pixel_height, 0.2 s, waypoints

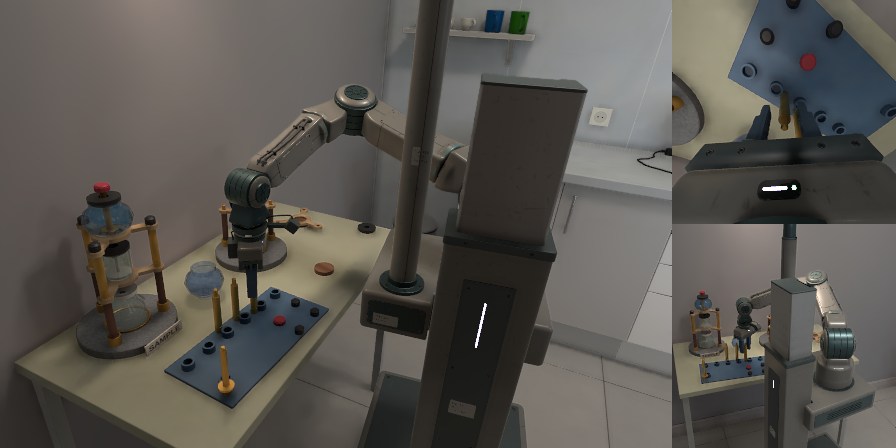R -157 545 810, 0 100 0, 17 0 -99, 38. Base. Camera 622, 2 44 90, 100 -4 0

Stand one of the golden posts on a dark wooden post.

R251284077500501501462 B500500499
